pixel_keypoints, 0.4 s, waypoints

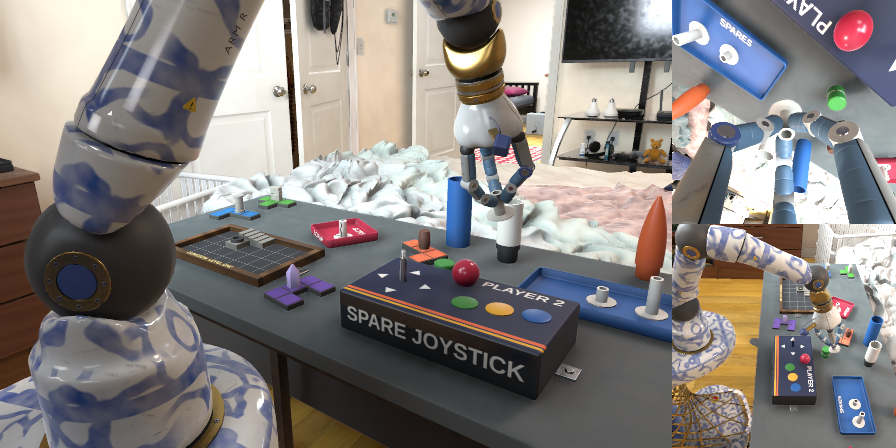R 234 -44 735, 30 83 48, -81 -5 59, 9, tips 0 -10 145, 12 6 146, -13 8 146. Base. Camera 367, -4 -95 -31

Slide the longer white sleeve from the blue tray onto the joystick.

R592341476607469469594466464t500509495i485494491m516491490 B500500500
